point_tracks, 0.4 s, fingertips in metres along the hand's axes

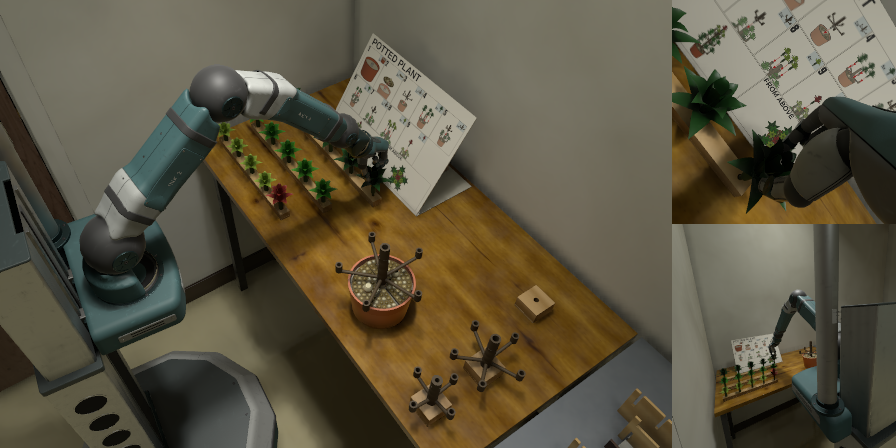R 97 -131 1555, 7 69 72, 71 -55 45, 18, tips 16 23 124, 16 67 125, 6 44 66. Base. Camera 1976, 0 -64 -77
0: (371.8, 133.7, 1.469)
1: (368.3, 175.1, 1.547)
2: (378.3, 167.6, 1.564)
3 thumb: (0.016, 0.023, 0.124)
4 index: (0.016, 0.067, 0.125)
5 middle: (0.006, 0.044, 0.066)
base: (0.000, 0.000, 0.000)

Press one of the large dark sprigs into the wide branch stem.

0: (372.6, 119.6, 1.388)
1: (370.8, 162.4, 1.469)
2: (377.4, 158.0, 1.478)
3 thumb: (0.017, 0.045, 0.118)
4 index: (0.019, 0.044, 0.117)
5 middle: (0.006, 0.045, 0.063)
